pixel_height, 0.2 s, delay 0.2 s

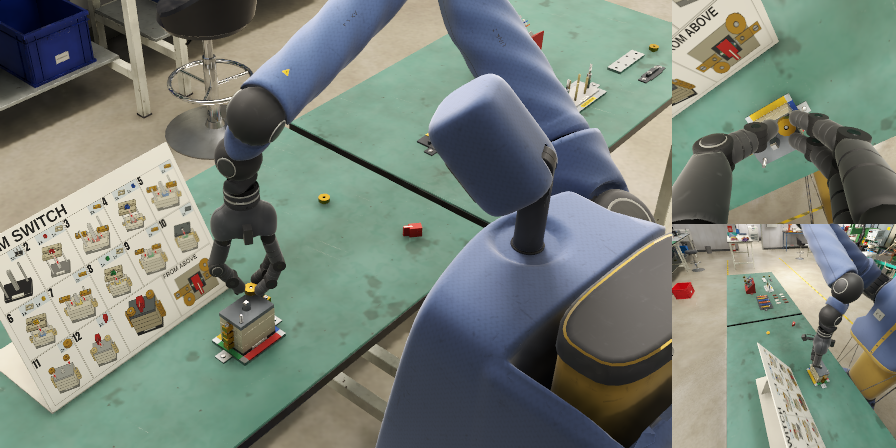R -155 1128 1275, 1 100 0, 97 0 24, 12, tips 0 -18 177, 15 15 179, -15 17 179. Base. Camera 1236, 0 62 79, 100 0 0

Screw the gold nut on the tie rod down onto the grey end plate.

R248280108500592499488t500504498i500498498m500496499 B500500500
